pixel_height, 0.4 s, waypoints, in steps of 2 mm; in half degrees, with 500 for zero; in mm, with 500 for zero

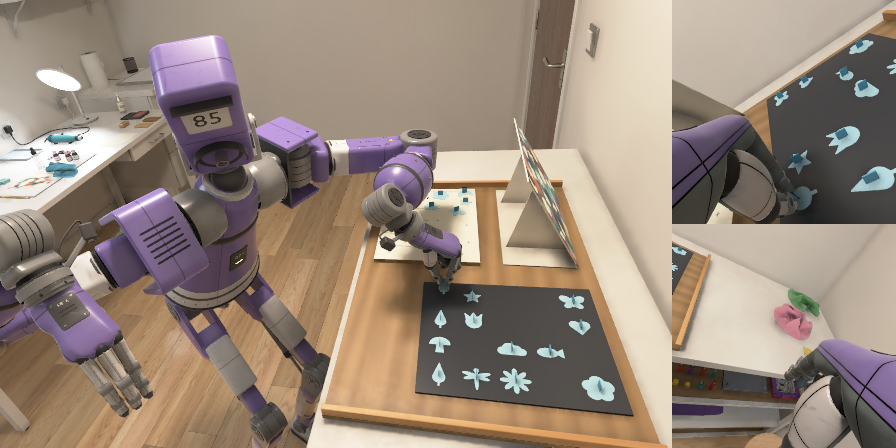R -359 471 398, 0 100 0, 75 0 -67, 96, tips 15 -12 123, 21 106 124, 4 106 125, -13 107 122. L 152 656 729, 7 100 -1, -99 7 10, 0, tips 15 -39 124, 17 -51 125, 6 -44 67, -10 -41 60. Camera 1587, -7 55 83, 99 13 0

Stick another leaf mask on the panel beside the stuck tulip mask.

R121370558 L458243480499520501500t501493498i501507497m500499498r500499499
